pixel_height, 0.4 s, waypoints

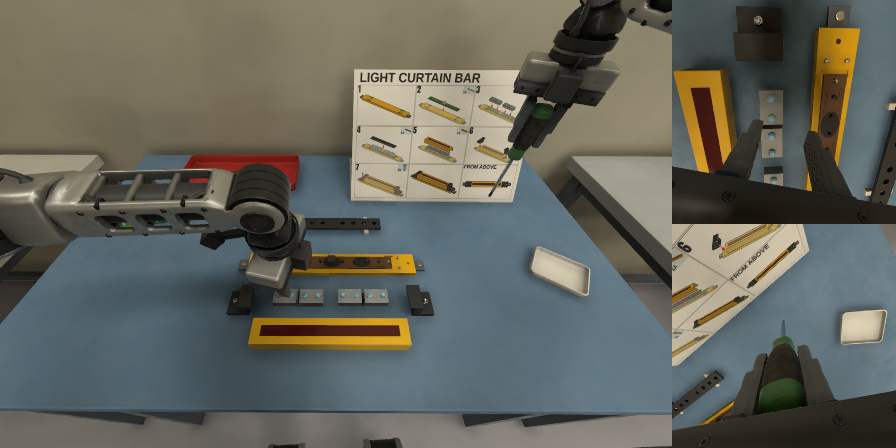R 341 244 422, 0 100 0, 89 0 -45, 29. L -82 403 230, 0 99 10, 23 -10 97, 43. Base. Head -2 49. Camera 471, 0 75 66, 100 0 0

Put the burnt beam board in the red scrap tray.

R525136227500500500490 L308263069527567515494 B500500500
